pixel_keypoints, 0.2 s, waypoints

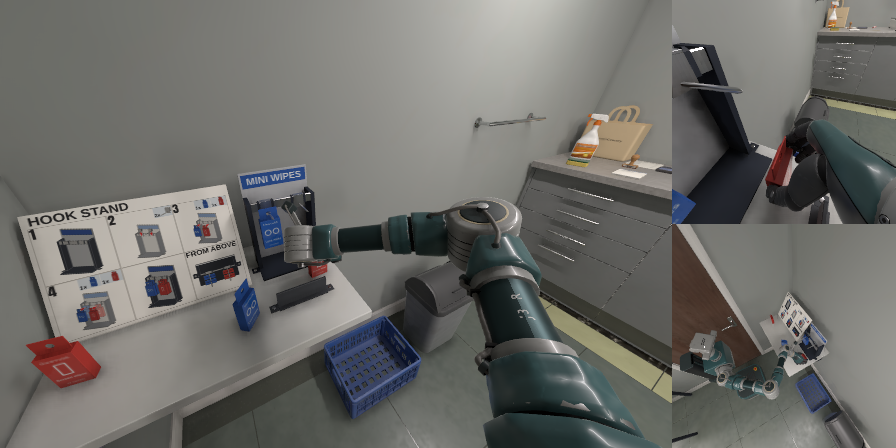R -55 85 702, -33 43 84, 84 -27 47, 51, tips 15 14 125, 21 80 125, 4 80 126, -13 75 122, -28 77 109. Base. Head -24 30. Camera 509, 0 -86 -50

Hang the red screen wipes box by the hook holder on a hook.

R493506473472536482489527472t501511499i500494500m500496500r500500500l500500500 B500500500 E500501
